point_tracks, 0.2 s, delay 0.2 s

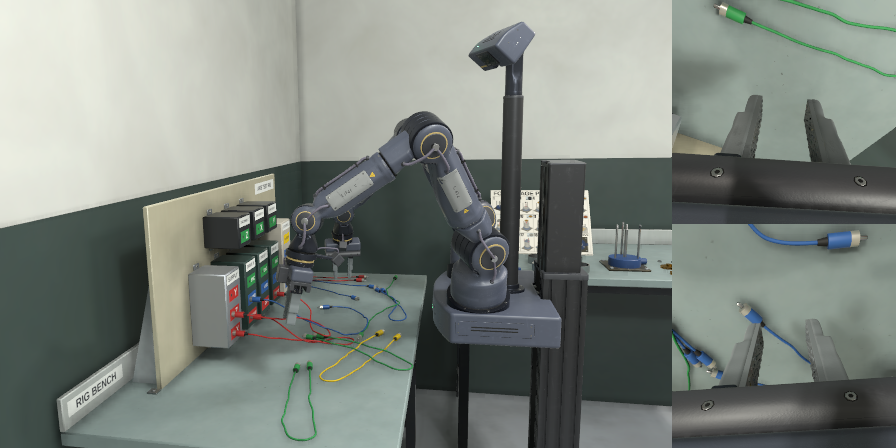R 21 163 1851, 0 91 41, -100 4 -8, 34. L -105 208 1268, -19 98 12, 23 16 -96, 34. Base. Camera 574, -2 -99 -16
0: (341.5, 239.8, 1.802)
1: (349.7, 272.3, 1.853)
2: (333.3, 273.1, 1.849)
10: (298.2, 263.7, 1.254)
11: (290.5, 319.1, 1.242)
12: (286.7, 311.5, 1.294)
base: (0.000, 0.000, 0.000)

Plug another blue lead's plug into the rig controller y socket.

0: (342.9, 238.5, 1.824)
1: (343.3, 269.9, 1.886)
2: (330.9, 272.8, 1.851)
10: (298.3, 263.6, 1.254)
11: (290.5, 319.0, 1.242)
12: (286.8, 311.4, 1.294)
